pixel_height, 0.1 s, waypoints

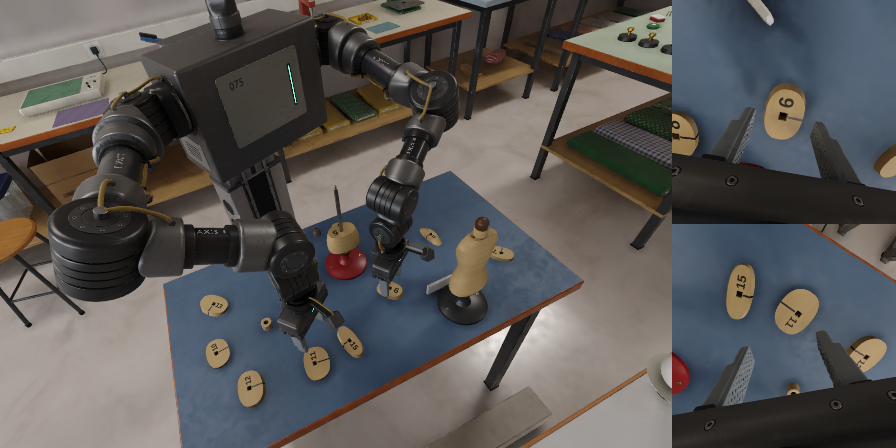R -128 687 371, 0 100 0, -43 0 -90, 67. L 57 766 540, 0 100 0, -51 0 -86, 60. Base. Camera 809, -8 71 70, 99 11 0

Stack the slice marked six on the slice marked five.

R311330122 L390287016499500500500 B500500500
